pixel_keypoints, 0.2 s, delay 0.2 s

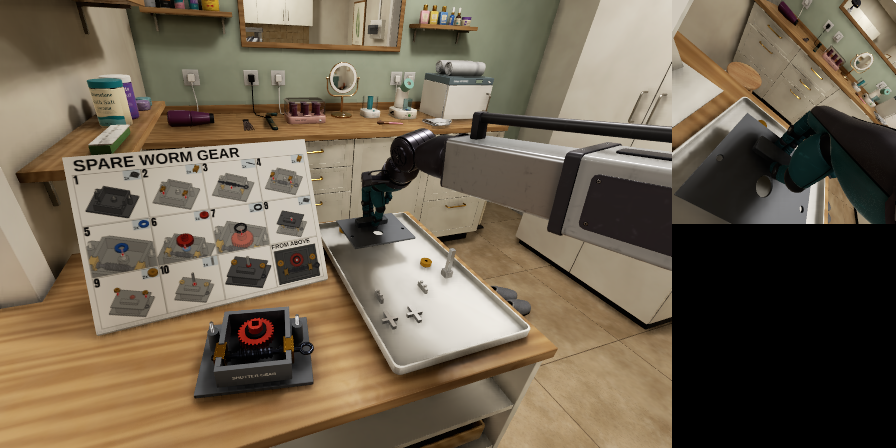R 86 -15 796, -4 86 50, -34 -48 81, 17, tips 15 30 122, 24 62 123, 7 62 123, -8 28 64, -17 31 57. Base. Camera 1297, 4 -87 -50

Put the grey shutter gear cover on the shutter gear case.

R538397413533475440526467422t503524490i498490498m499489496r500500498l501500501
